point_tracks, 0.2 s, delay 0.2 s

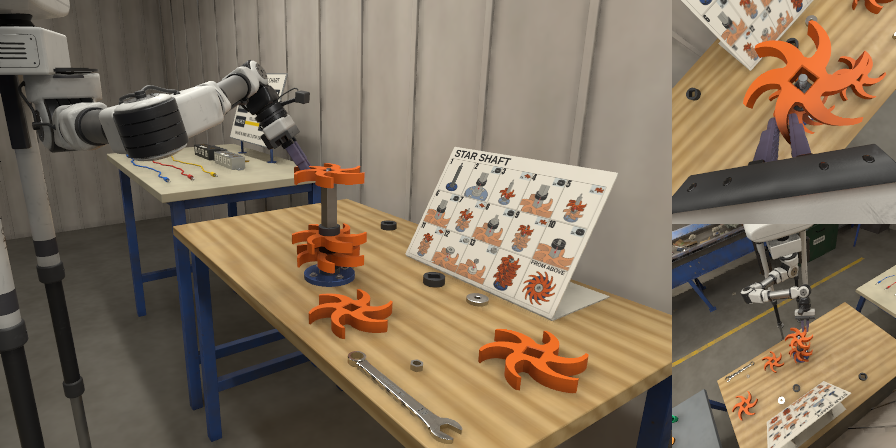R -67 -124 1125, 53 82 20, -8 29 -95, 15. Base. Camera 446, 0 -96 -29
0: (275.0, 120.8, 1.101)
1: (306.2, 166.0, 1.142)
2: (304.0, 168.8, 1.108)
base: (0.000, 0.000, 0.000)

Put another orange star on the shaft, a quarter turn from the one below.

0: (274.7, 124.0, 1.103)
1: (305.7, 169.3, 1.137)
2: (304.6, 171.0, 1.118)
